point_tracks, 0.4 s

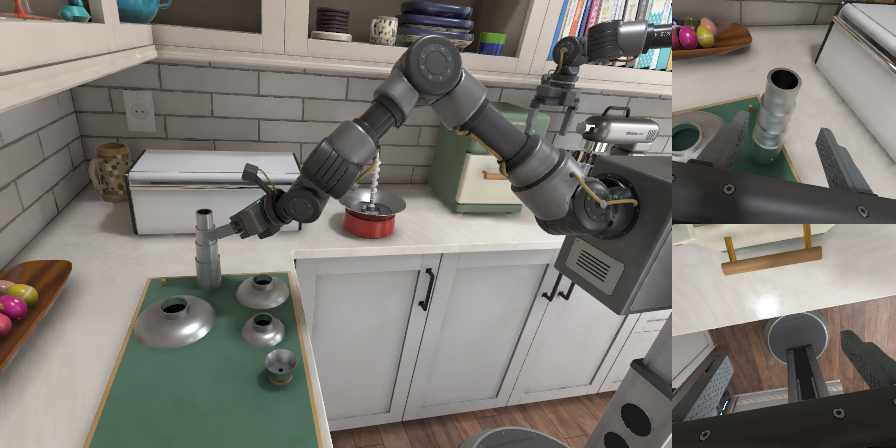R 605 -268 1097, -8 89 44, 97 -4 26, 110. L -227 6 783, -85 26 47, 35 -39 85, 69. Camera 532, 8 -89 -44
0: (559.8, 85.9, 1.044)
1: (526.5, 129.2, 1.080)
2: (563.7, 130.4, 1.114)
10: (269.2, 209.7, 0.727)
11: (236.8, 217.6, 0.821)
12: (210.9, 234.9, 0.745)

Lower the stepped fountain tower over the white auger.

0: (559.8, 86.0, 1.044)
1: (526.6, 129.3, 1.081)
2: (563.7, 130.5, 1.114)
10: (266.3, 210.8, 0.725)
11: (232.3, 218.7, 0.816)
12: (207.1, 236.5, 0.739)
